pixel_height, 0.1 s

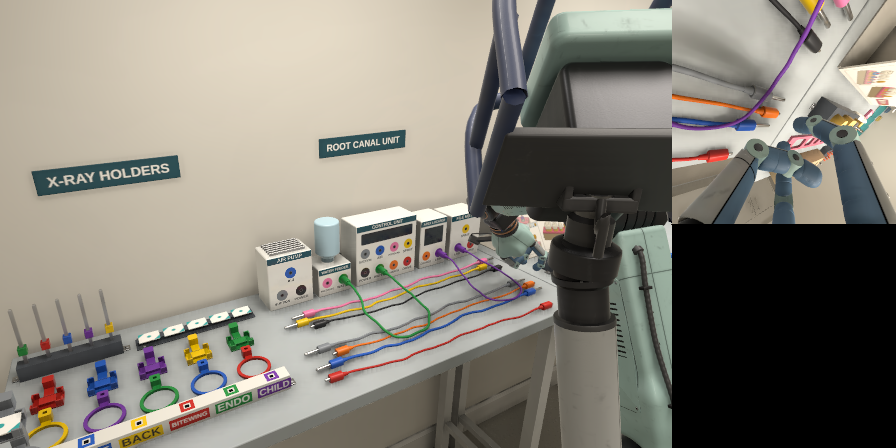R 459 493 981, 53 80 29, 70 -61 38, 31, tips 0 28 103, 18 10 147, -19 10 147. Base. Camera 553, -1 36 93, 100 2 0

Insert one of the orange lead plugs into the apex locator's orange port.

R526268054500501500501t500500499i501500500m500500500 B500500500
